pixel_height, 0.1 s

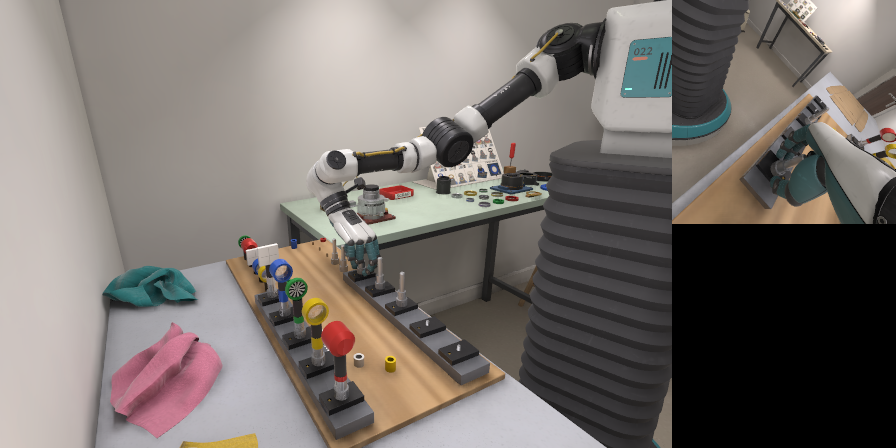R 44 397 816, 0 100 -1, 66 -1 -75, 26, tips 15 26 124, 23 67 125, 7 68 125, -10 41 66, -21 39 60. Base. Camera 459, -1 34 94, 100 4 0

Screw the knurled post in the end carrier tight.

R361265062t500500500m500500499r500500499l500500500 B500500500
